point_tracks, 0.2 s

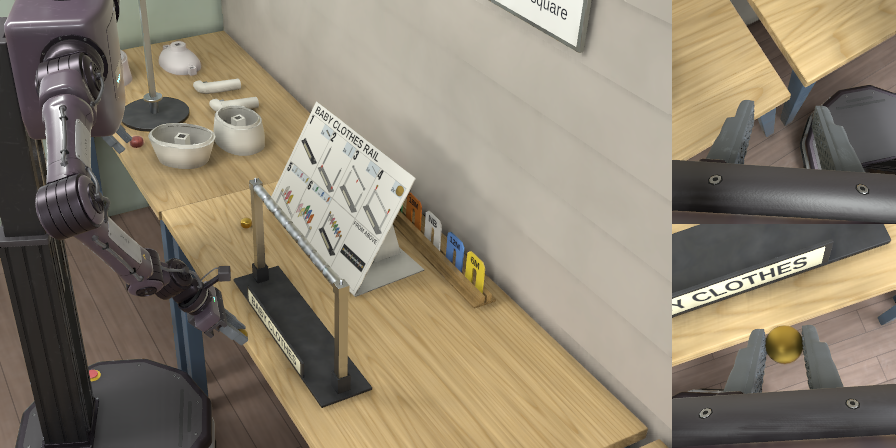R -201 228 2018, 60 57 55, 21 55 -81, 28. L -560 -213 2537, 63 69 35, -15 55 -82, 46. Base. Camera 1430, 0 -83 -56
0: (199.7, 301.6, 1.952)
1: (237.3, 324.6, 2.037)
2: (240.3, 339.4, 1.998)
10: (89.3, 108.4, 2.495)
11: (117.8, 148.2, 2.510)
12: (126.2, 136.0, 2.564)
base: (0.000, 0.000, 0.000)

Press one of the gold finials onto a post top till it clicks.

0: (211.4, 308.8, 1.908)
1: (250.6, 337.2, 1.981)
2: (251.7, 343.6, 1.964)
